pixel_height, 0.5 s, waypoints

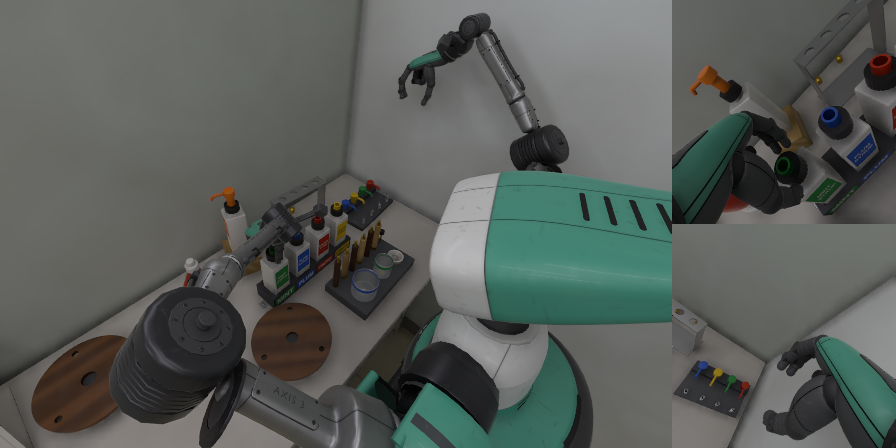R 250 339 906, 0 100 0, -74 0 67, 53, tips 15 13 124, 24 80 126, 7 81 125, -10 40 66, -22 39 59. L -123 611 528, 0 100 0, 56 0 -83, 47, tips 15 -16 124, 23 -78 125, 6 -78 125, -10 -40 66, -21 -39 59. Base. Camera 800, 5 69 72, 100 -7 0

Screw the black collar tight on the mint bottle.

R413096460500500500499t500500500i500500499m500501500r500500500l500500500 L272250188501386499501t500500500i500500500m500500500l500501501 B500500500
